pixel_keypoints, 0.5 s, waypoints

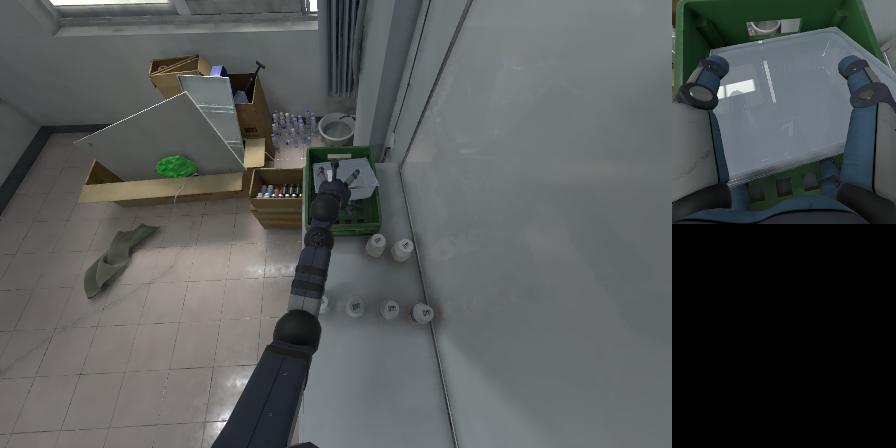R 7 -120 760, 13 -35 93, 66 72 18, 150, tips 0 -84 147, 84 0 147, 0 86 147, -94 -1 144. Base. Head 34 66. Camera 1816, 0 -41 -91

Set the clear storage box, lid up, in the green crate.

R500465501484427507518482504t500500500i500500500m500498500r511501503 E499500
